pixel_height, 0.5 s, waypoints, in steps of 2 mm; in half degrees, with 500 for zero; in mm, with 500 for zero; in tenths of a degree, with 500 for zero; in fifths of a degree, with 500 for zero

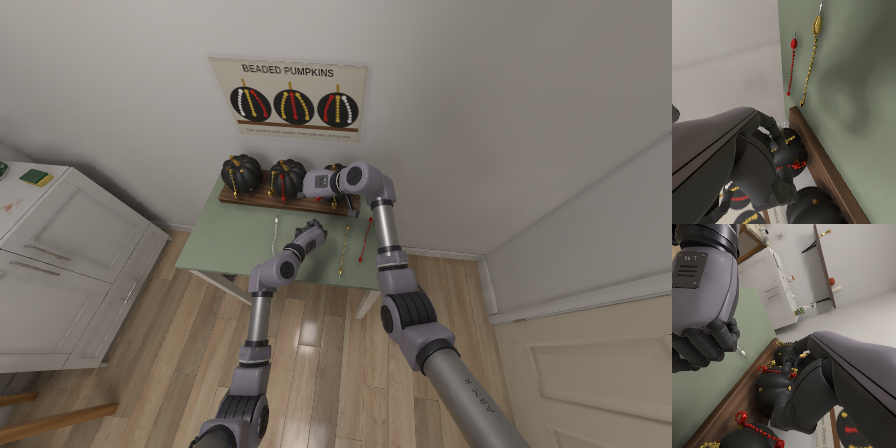R -65 566 437, -13 85 51, -99 -13 -4, 11, tips 15 28 108, 23 65 110, 5 43 74, -11 40 66, -27 38 59. L -90 662 372, -23 41 88, -97 -8 -22, 10, tips 16 -29 108, 22 -64 110, 5 -43 74, -11 -40 66, -27 -37 60. Base. Head 0 60. Camera 1592, 0 87 50, 100 0 0

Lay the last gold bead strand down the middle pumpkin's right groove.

R314193513t500500501i500500500m500500500r500500500l500500500 L308226465500500500501t500501500i500499500m500500500r500500499l500500500 B505484495
